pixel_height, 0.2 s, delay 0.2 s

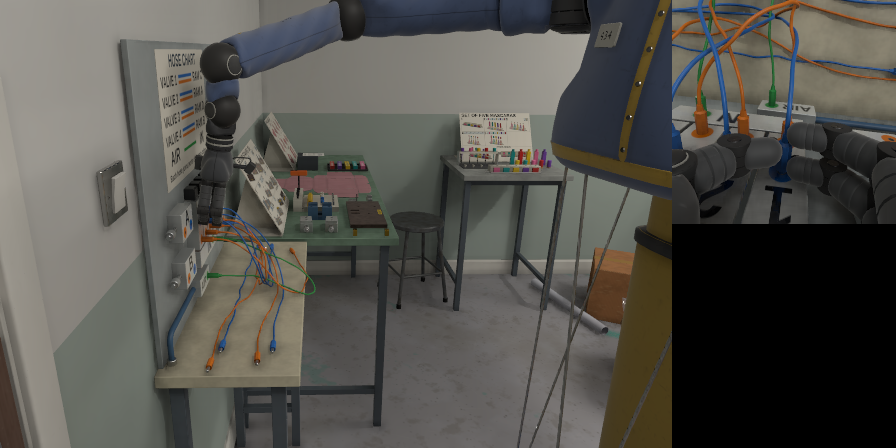R -288 384 1160, -16 98 6, 7 7 -100, 3, tips 0 -13 159, 15 12 160, -15 13 161. Base. Camera 606, 0 32 95, 100 -1 0

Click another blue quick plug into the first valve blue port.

R206219224500500500497t500518488i500486491m500483490 B500500500
